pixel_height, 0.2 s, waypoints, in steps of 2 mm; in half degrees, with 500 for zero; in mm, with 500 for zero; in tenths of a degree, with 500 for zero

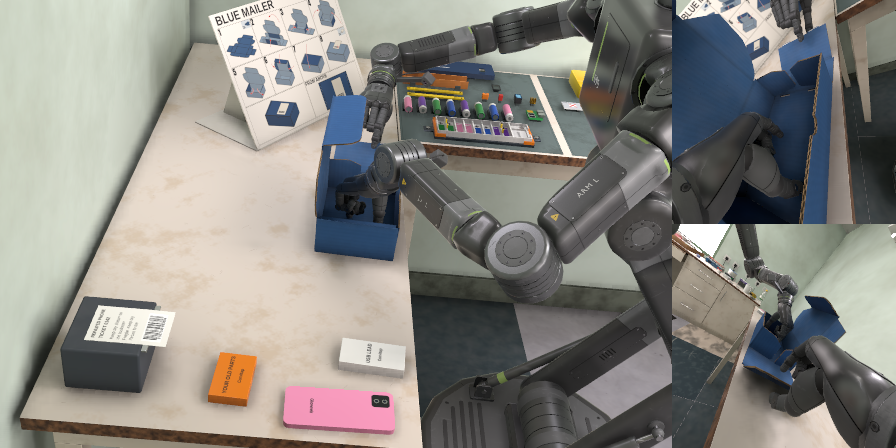R 158 824 1582, -10 84 -53, -16 -54 -82, 23, tips 15 18 125, 15 68 126, 6 43 74, -10 40 66, -21 39 59. L 127 858 1313, 0 100 0, 51 0 -86, 51, tips 14 -2 124, 14 -91 126, 6 -44 73, -10 -40 65, -21 -40 58. Base. Camera 1694, 5 55 83, 100 -9 0

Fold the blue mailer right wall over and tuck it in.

R373149430500500500493t500505500i500494500m500500500r500500500l500500499 L363232409498500498504t500502500i501497500m500500499r500500499l500500500
